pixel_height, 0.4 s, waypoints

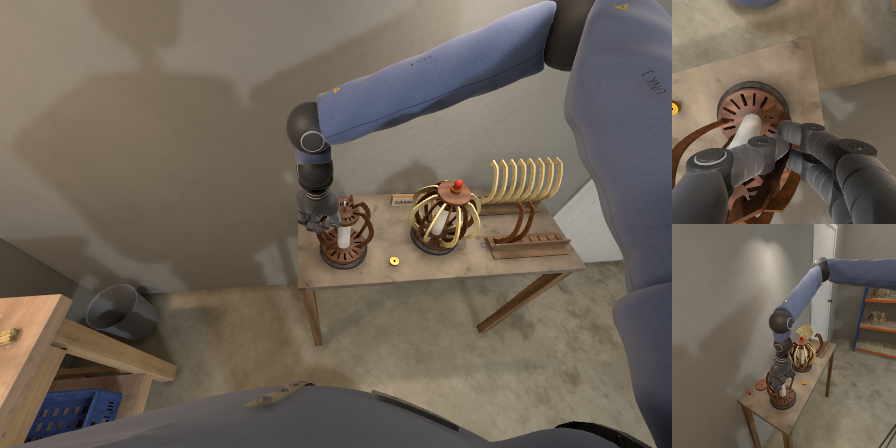R -48 657 491, -1 98 17, -97 -5 23, 0, tips 0 -6 175, 15 2 175, -15 7 177. Base. Head 8 53. Camera 867, 0 80 60, 100 0 0

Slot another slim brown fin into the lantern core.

R319225207500499500501t500522488i500483491m500474485 B500500500
